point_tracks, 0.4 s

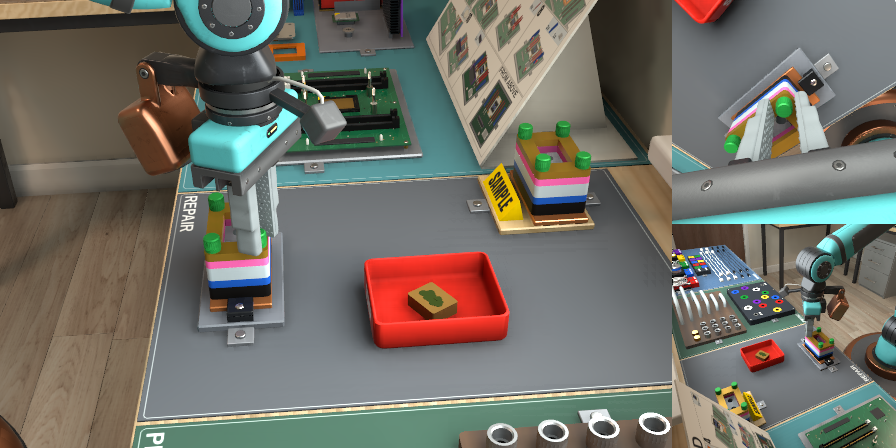R -71 7 769, 4 84 54, -40 51 -76, 22. Camera 506, -3 -84 -55
0: (243.8, 110.4, 0.704)
1: (267.3, 219.0, 0.785)
2: (245.7, 243.0, 0.753)

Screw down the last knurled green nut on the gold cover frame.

0: (243.7, 110.5, 0.704)
1: (266.2, 219.0, 0.786)
2: (246.3, 243.3, 0.753)
